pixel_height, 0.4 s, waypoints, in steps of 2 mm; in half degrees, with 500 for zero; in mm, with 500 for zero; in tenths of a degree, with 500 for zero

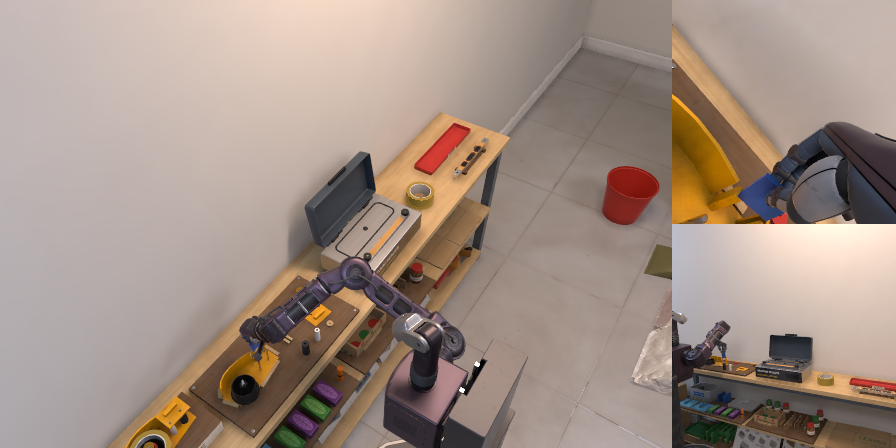R -293 1498 982, 2 98 17, -83 -8 55, 0, tips 13 35 104, 20 45 105, 6 45 105, -8 36 47, -19 36 42. Base. Camera 2390, -2 72 70, 100 3 0

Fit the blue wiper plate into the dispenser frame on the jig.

R254341441489500507500t507539471i495480488m497478485r500500500l500500500 B500500500
